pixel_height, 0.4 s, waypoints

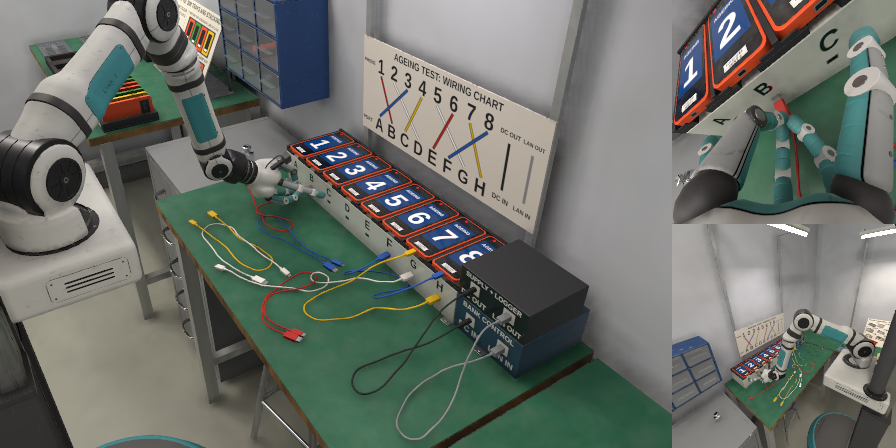R -109 816 1351, 70 57 43, -48 82 -30, 1, tips 0 -5 144, 98 -32 141, 7 7 146, -7 7 146, -98 -32 141. Base. Camera 861, -1 57 82, 100 1 0

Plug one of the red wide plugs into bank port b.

R294188045498500504499t500502499i496501502m495496497r505496497l504501502 B500500500
